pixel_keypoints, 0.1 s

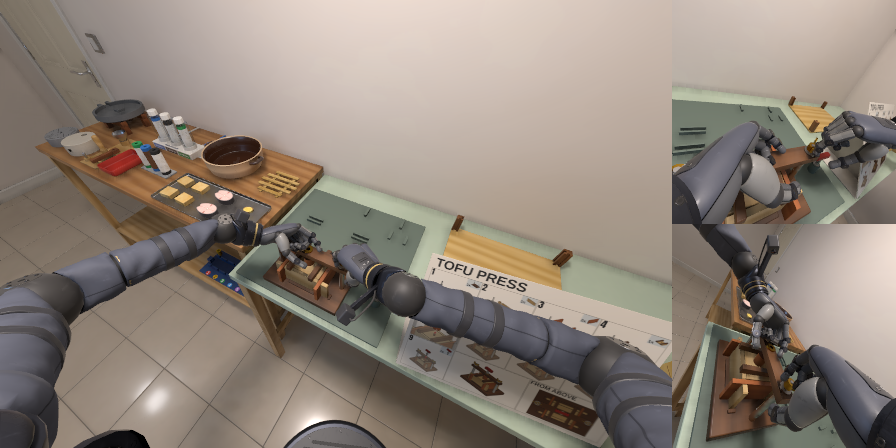R 15 117 631, -19 41 89, -48 -83 28, 23, tips 15 18 124, 16 70 124, 6 43 73, -10 41 66, -21 39 59. L -66 82 665, 70 72 4, -59 60 -54, 30, tips 15 -16 125, 15 -77 125, 7 -44 74, -10 -41 66, -26 -38 60. Base. Camera 1515, 0 -69 -72

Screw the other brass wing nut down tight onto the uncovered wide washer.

R516542515509577511500552514t500500500i500505501m500500500r500500500l501500499 L443502515470559511480543506t500500500i500500500m500500500r501500502l500500501 B500500500
